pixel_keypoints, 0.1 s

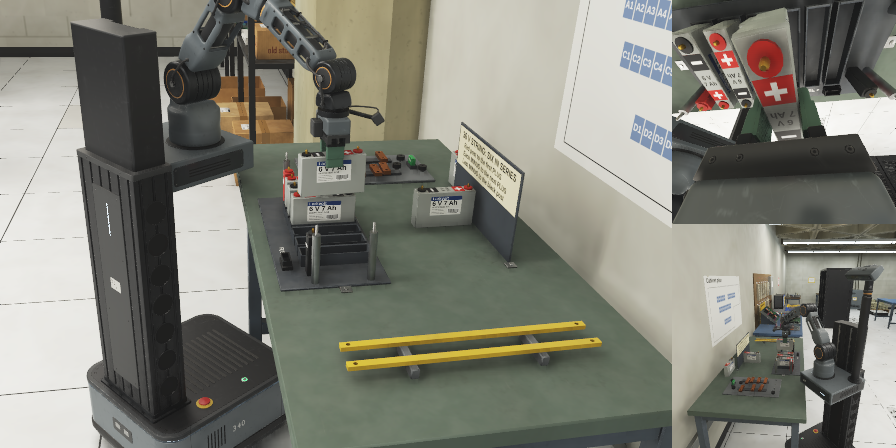R -10 -147 1580, -4 91 42, 28 42 -87, 34. Base. Camera 739, 4 -90 -42

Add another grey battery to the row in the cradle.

R491348503489422494490426513 B500500500
